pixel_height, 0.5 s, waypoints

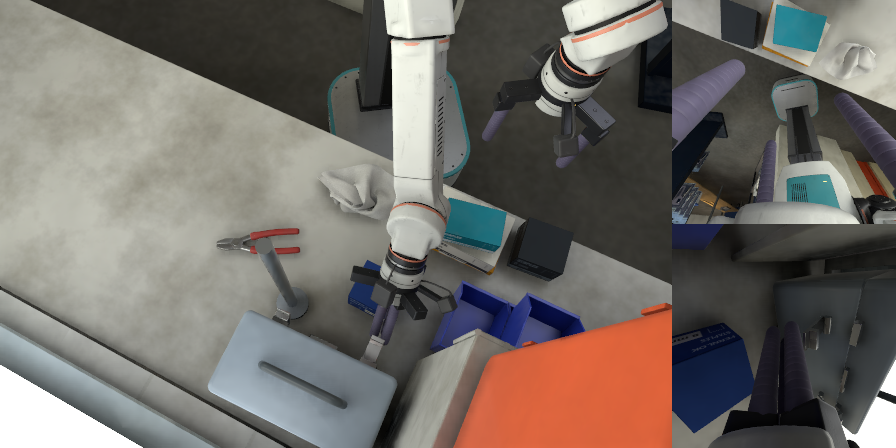R 75 921 103, -19 75 -64, 37 -55 -75, 9. L 291 686 381, 0 100 0, -99 0 -12, 116. Camera 1028, -1 95 32, 100 1 0

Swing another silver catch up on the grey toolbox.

R380338160499500500491 L531127342500500500500
